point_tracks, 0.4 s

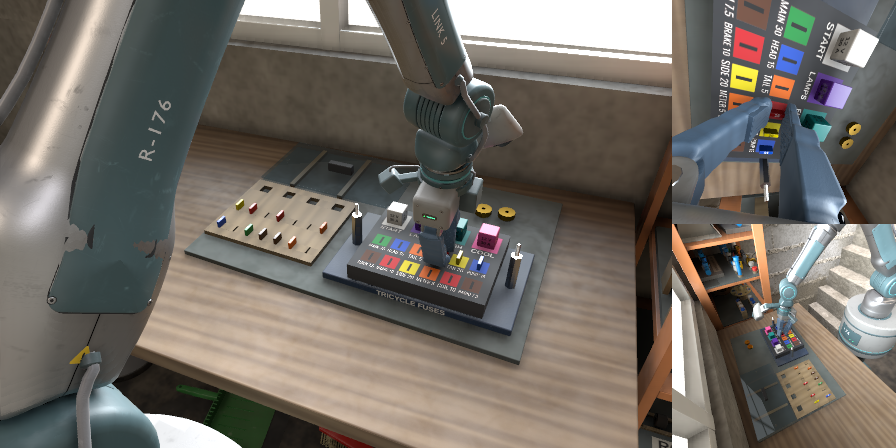R 155 31 775, 12 66 74, 43 -71 56, 17. Base. Camera 559, -4 -80 -60
0: (443.9, 186.0, 0.686)
1: (437.3, 253.7, 0.765)
2: (445.5, 235.1, 0.785)
base: (0.000, 0.000, 0.000)

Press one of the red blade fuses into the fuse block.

0: (444.1, 185.1, 0.684)
1: (435.8, 256.9, 0.759)
2: (447.3, 230.8, 0.788)
